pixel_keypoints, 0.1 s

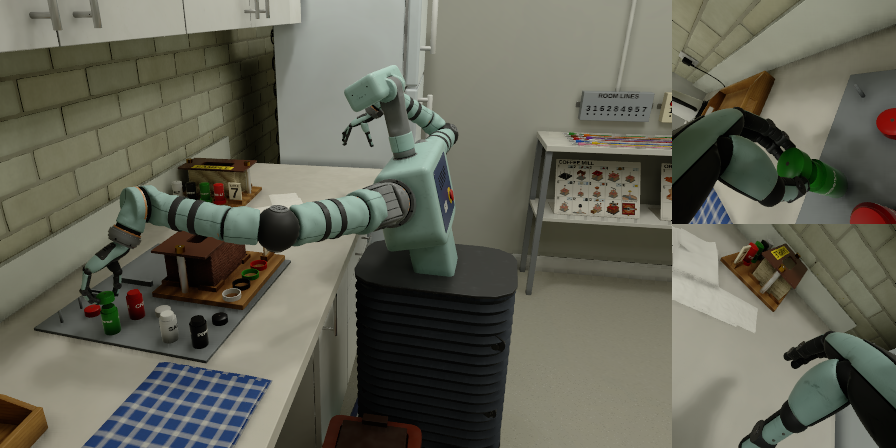R 79 -288 1876, 1 93 38, -95 -10 28, 81, tips 13 -10 103, 18 89 104, 3 90 105. L -477 147 1085, 1 94 35, 72 -25 65, 27, tips 13 -20 104, 20 -60 105, 5 -60 105. Base. Camera 640, -1 -93 -38

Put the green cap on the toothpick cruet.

R521329500t500500500 L261525501279600496263609505t501488497i499506499m500506499 B500500500
